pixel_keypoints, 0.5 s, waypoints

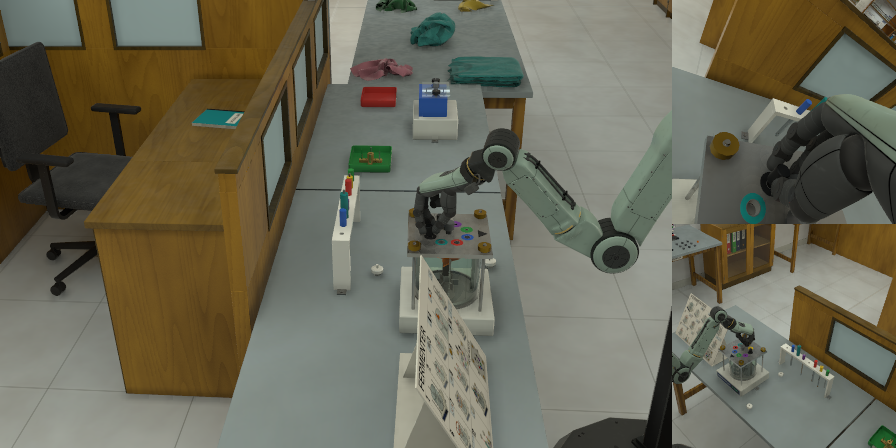R 225 7 1842, -4 86 52, -82 -33 47, 0, tips 18 51 146, 33 75 152, 6 57 144, -13 52 67. Base. Camera 1151, -3 -87 -49

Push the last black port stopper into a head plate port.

R600437502598507502591503502t500498500i500502500m500501500r500500500 B500500500
